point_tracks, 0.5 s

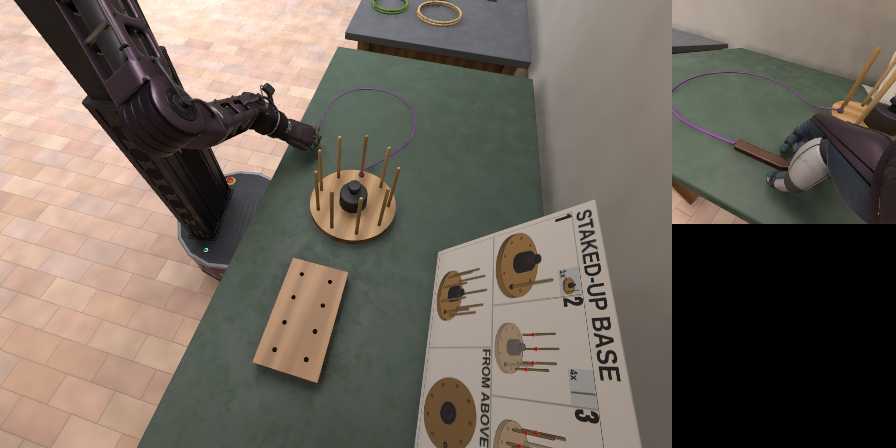R -74 -230 850, 13 6 99, 96 24 -14, 17, tips 12 19 105, 13 60 105, 5 36 63, -8 34 56, -18 32 50. Base. Camera 628, 1 -52 -86
0: (297.3, 122.6, 0.731)
1: (301.7, 138.2, 0.852)
2: (314.5, 140.8, 0.847)
3: (0.012, 0.019, 0.105)
4: (0.013, 0.060, 0.105)
5: (0.005, 0.036, 0.063)
6: (-0.008, 0.034, 0.056)
7: (-0.018, 0.032, 0.050)
base: (0.000, 0.000, 0.000)

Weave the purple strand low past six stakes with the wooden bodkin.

0: (297.6, 124.0, 0.735)
1: (303.2, 139.6, 0.856)
2: (313.5, 141.7, 0.852)
3: (0.012, 0.024, 0.105)
4: (0.013, 0.056, 0.105)
5: (0.006, 0.036, 0.062)
6: (-0.009, 0.034, 0.055)
